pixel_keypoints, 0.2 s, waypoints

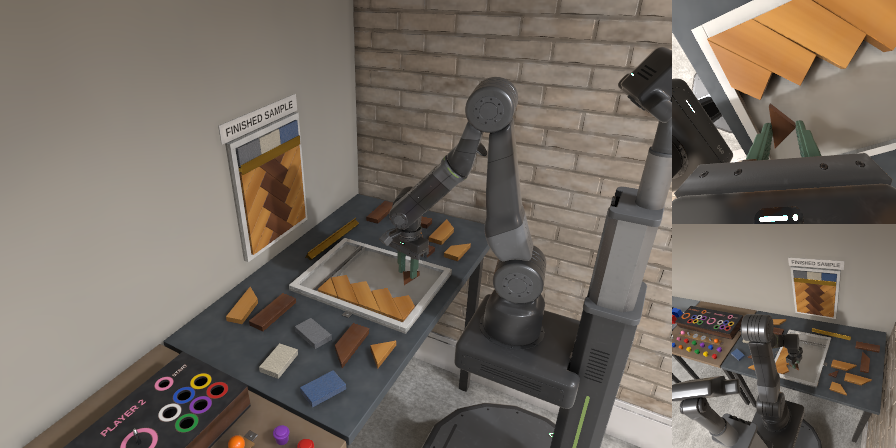R 210 137 1508, 5 87 50, -67 -34 66, 34. Base. Camera 946, -5 -87 -49

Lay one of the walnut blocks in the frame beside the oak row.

R577531476583588480569581473 B500500500
